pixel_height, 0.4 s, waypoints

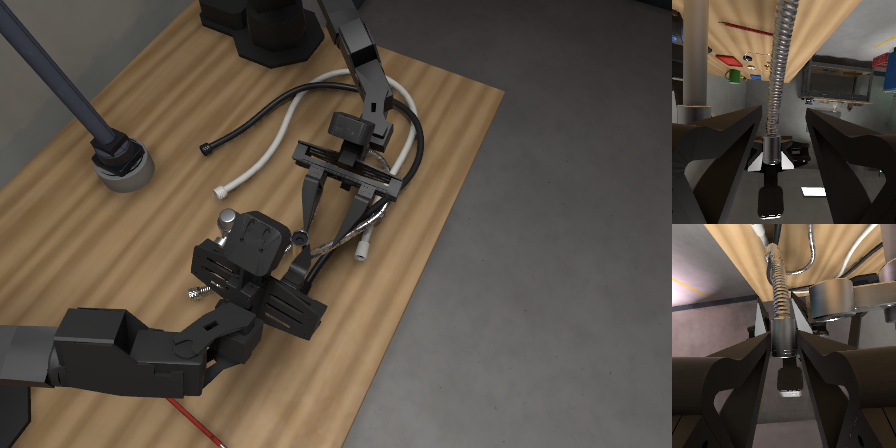R -42 523 261, 41 45 80, -87 -7 48, 21. L -13 570 304, -38 34 -86, 92 3 -39, 38. Camera 781, 1 87 49, 100 -1 0

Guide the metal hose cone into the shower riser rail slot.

R290244267499499490490 L313247202501500500496
